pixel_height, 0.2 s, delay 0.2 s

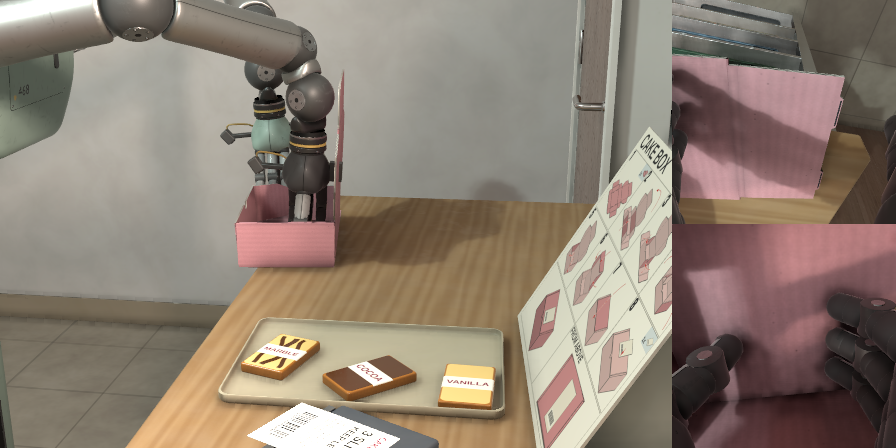R -62 487 1469, -7 100 2, 8 -2 100, 53, tips 0 -36 145, 23 34 147, 0 34 147, -23 34 146. L -117 480 1724, 7 100 1, 5 -1 100, 126, tips 0 76 145, 23 -74 146, 0 -74 147, -23 -73 147. Base. Camera 508, 0 30 95, 100 2 0

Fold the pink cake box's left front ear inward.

R301244008497500504499t500500500i500500500m500500500r500512504 L293195033500500500500t500500500i500500500m500500500r500499499 B500500500
